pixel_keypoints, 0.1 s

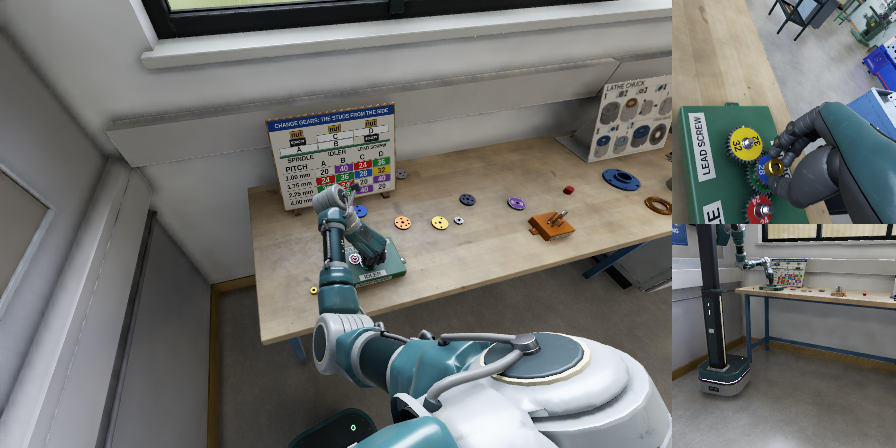R 102 96 775, 7 66 75, 89 31 -35, 14, tips 12 26 125, 25 56 126, 6 54 125, -10 43 56, -22 41 51. Base. Head -25 51. Camera 1601, 0 -62 -78

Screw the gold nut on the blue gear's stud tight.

R536509493527546494542548500t500498500i499503499m500503500r500500500l500500500 B500500500
